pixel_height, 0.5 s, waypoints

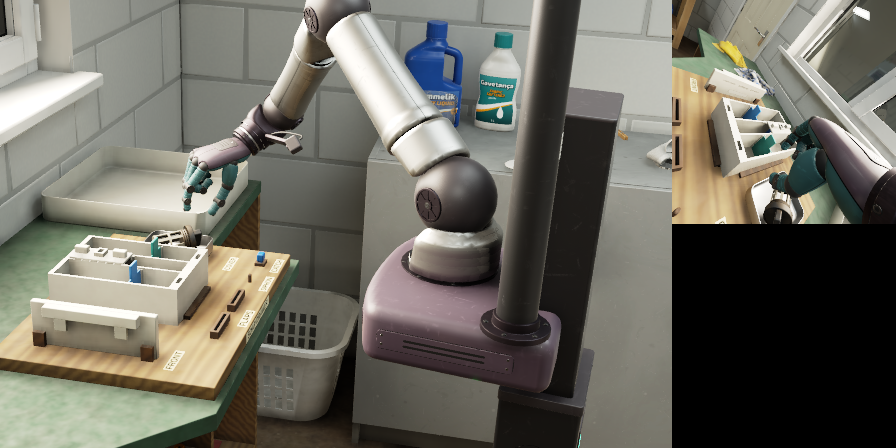R -217 658 1627, -31 94 -14, -76 -33 -55, 23, tips 15 20 125, 15 74 126, 6 43 74, -10 40 66, -22 39 60. Base. Camera 819, 2 39 92, 100 -4 0

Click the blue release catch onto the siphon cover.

R242203155535470524499t500500500i500499499m500500500r500500500l501499500 B500500500
